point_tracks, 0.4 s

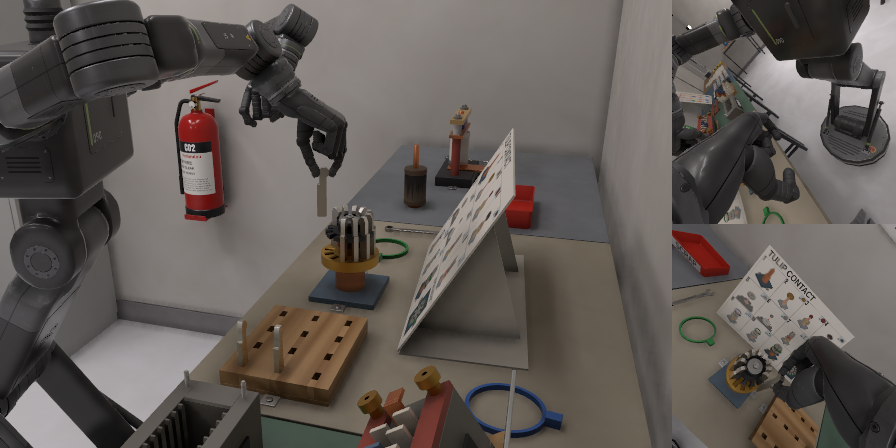R -20 -91 1056, 2 94 35, 100 0 -6, 4, tips 15 34 124, 16 60 125, 6 45 63, -10 42 56, -22 41 51. L -150 -204 1328, 1 93 36, 55 -30 78, 30, tips 16 -16 107, 16 -78 108, 6 -43 74, -10 -40 66, -21 -39 59. Base. Camera 1430, -1 -93 -36
0: (320.9, 95.8, 1.014)
1: (316.0, 168.4, 1.057)
2: (330.2, 168.4, 1.056)
3: (0.015, 0.034, 0.124)
4: (0.016, 0.060, 0.125)
5: (0.006, 0.045, 0.063)
6: (-0.010, 0.042, 0.056)
7: (-0.022, 0.041, 0.051)
10: (260.1, 66.6, 1.285)
11: (270.7, 123.1, 1.347)
12: (255.6, 127.5, 1.309)
13: (0.016, -0.016, 0.107)
14: (0.016, -0.078, 0.108)
15: (0.006, -0.043, 0.074)
16: (-0.010, -0.040, 0.066)
17: (-0.021, -0.039, 0.059)
base: (0.000, 0.000, 0.000)

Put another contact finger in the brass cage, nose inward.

0: (327.1, 105.6, 1.059)
1: (323.6, 174.5, 1.104)
2: (334.4, 175.3, 1.098)
3: (0.017, 0.050, 0.118)
4: (0.018, 0.045, 0.119)
7: (-0.021, 0.041, 0.052)
10: (260.0, 66.4, 1.287)
11: (270.7, 122.9, 1.349)
12: (255.5, 127.2, 1.311)
15: (0.006, -0.043, 0.073)
17: (-0.021, -0.039, 0.060)
